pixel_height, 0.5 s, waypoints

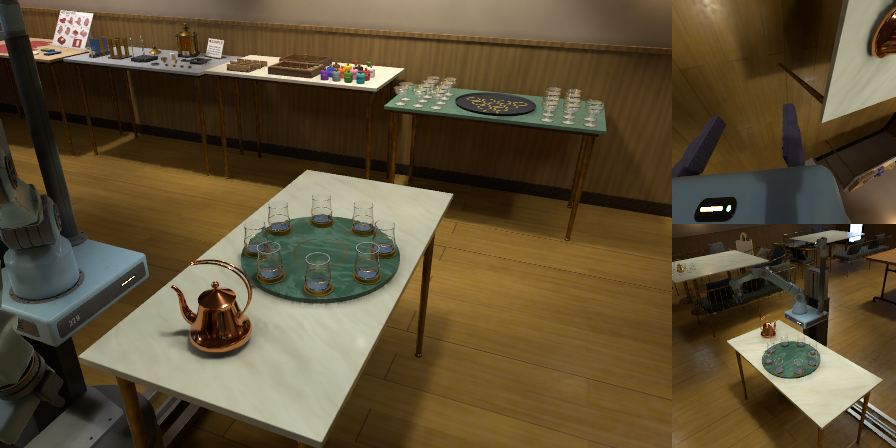R -420 614 578, 11 93 35, 21 -37 91, 72. Base. Camera 827, 0 47 88, 100 0 0

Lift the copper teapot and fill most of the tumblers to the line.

R098383195530550521500 B500500500
